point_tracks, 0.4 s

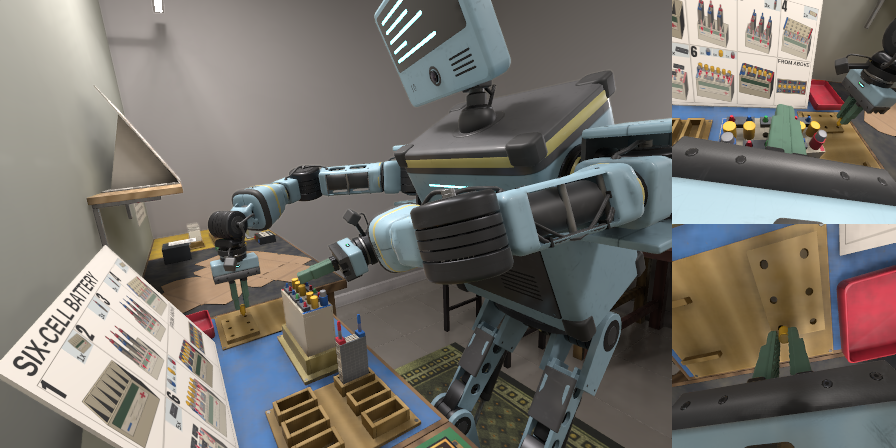R -243 204 832, 10 97 21, -89 18 -41, 12. L -65 107 656, -91 39 -12, -21 -19 96, 0. Base. Camera 408, -10 -97 -22
0: (233.0, 257.9, 0.806)
1: (246.9, 300.4, 0.838)
2: (234.2, 303.9, 0.825)
10: (356.6, 252.1, 0.671)
11: (302.6, 273.9, 0.666)
12: (303.7, 277.3, 0.647)
base: (0.000, 0.000, 0.000)

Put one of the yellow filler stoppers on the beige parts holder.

0: (234.2, 258.6, 0.809)
1: (245.7, 301.6, 0.838)
2: (237.9, 303.8, 0.830)
10: (356.6, 252.4, 0.671)
11: (302.6, 274.2, 0.666)
12: (303.8, 277.7, 0.647)
